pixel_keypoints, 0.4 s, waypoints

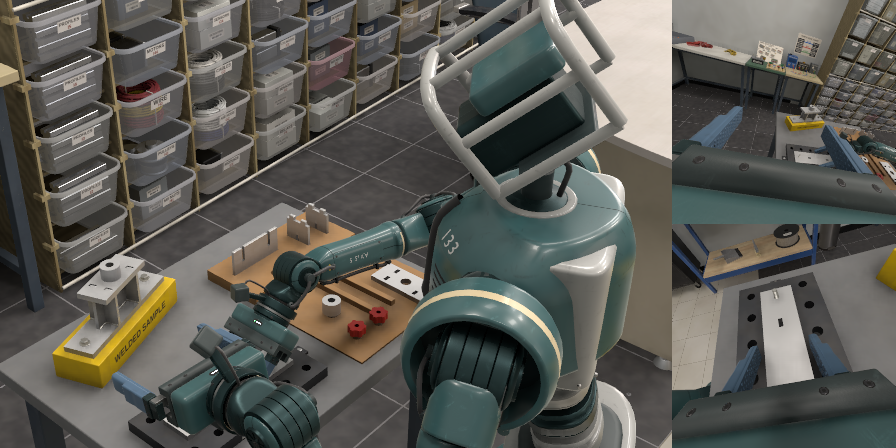R -167 257 1632, -50 86 -14, -76 -35 55, 67. L -196 155 1178, -68 -22 70, 72 -40 57, 110. Base. Camera 1124, 0 -84 -54

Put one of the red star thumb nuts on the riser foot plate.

R432636499415752498375715500 L393751500 B500500500
